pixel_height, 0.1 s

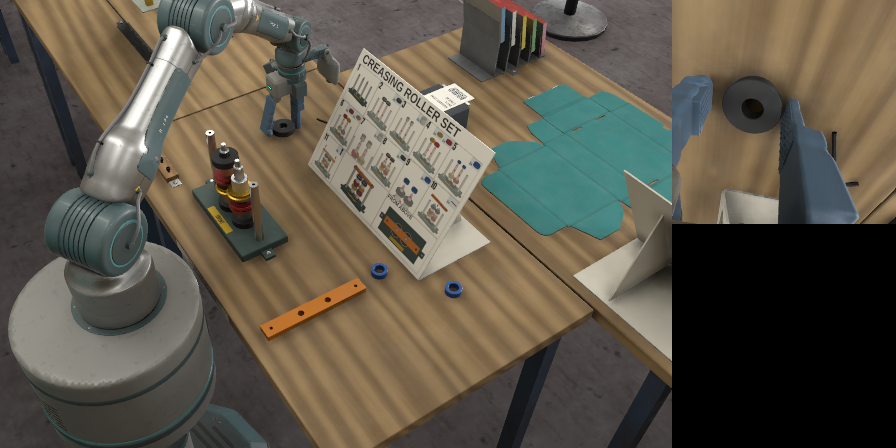R -106 1098 1429, -1 100 -1, 84 1 54, 68. Base. Camera 1111, 0 71 70, 100 0 0

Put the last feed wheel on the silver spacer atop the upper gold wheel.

R293121012500500500479 B500500500
